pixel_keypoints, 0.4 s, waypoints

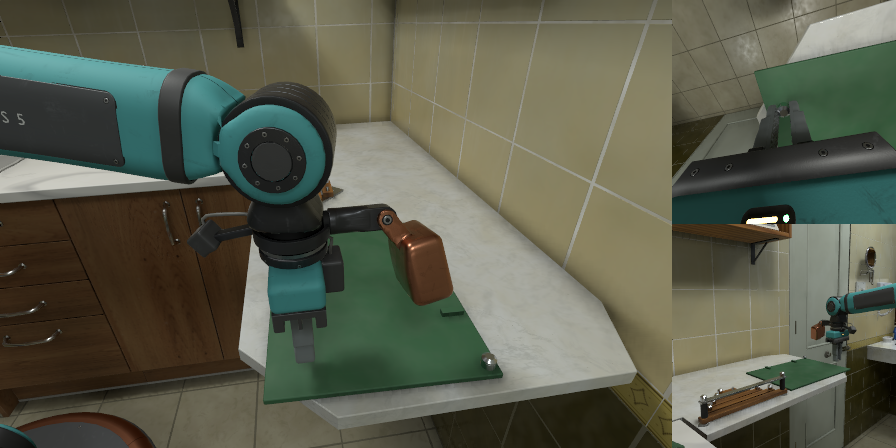R -35 130 398, 3 87 49, -13 -48 87, 16. Camera 1270, -3 -87 -49

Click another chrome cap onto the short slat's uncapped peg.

R467418848473536828472526781
